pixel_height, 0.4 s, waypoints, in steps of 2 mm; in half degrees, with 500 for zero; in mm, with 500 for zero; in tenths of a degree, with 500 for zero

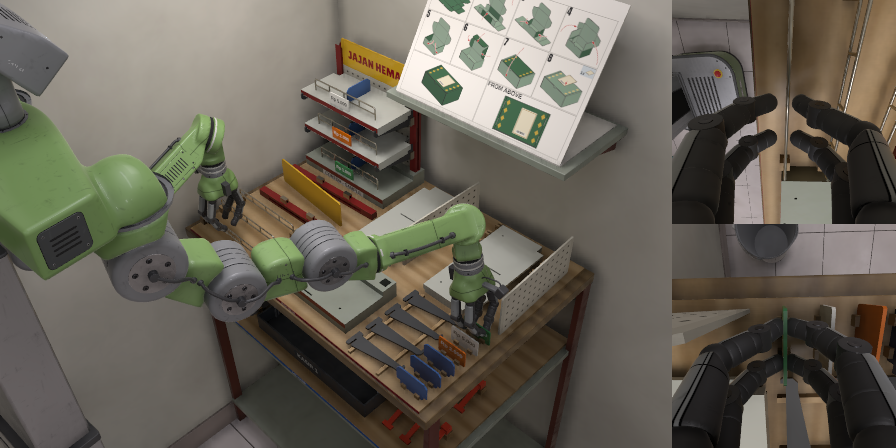R 221 1166 1041, 14 98 -15, -74 0 -67, 0, tips 18 -5 146, 18 8 146, -18 7 146, -18 -7 146. L -346 1131 1384, 0 100 0, 74 0 67, 12, tips 18 14 147, 18 -14 147, -18 -14 147, -18 14 147. Base. Camera 2062, -4 64 77, 100 6 0

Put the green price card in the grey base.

R477318457500500500501t500525483i500464475m500466477r500533478 L224219465500500500501t500500499i500500500m500500500r500500500
